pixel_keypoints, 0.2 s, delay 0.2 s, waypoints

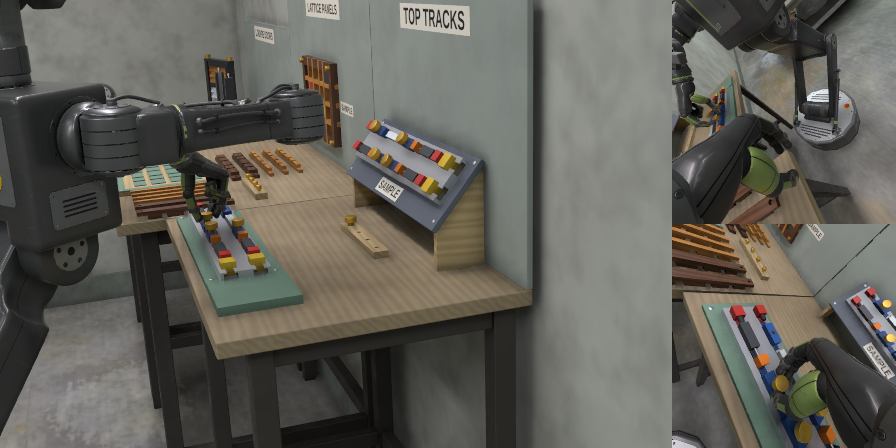R -261 -22 1746, 6 96 28, 64 -25 73, 23, tips 15 28 124, 24 65 124, 6 66 125, -10 41 57, -22 41 52. L -529 -70 1969, 6 96 28, -20 -26 94, 30, tips 15 -24 124, 24 -69 125, 6 -70 125, -10 -40 66, -21 -39 60. Base. Camera 516, -6 -96 -28

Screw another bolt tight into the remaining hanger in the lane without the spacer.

R365395500370487495371479504t500497500i500503501m500502500r500499506l501499505 L260375499268449500267456500t499500500i500500500m500500500r500499500l500500500 B500500500
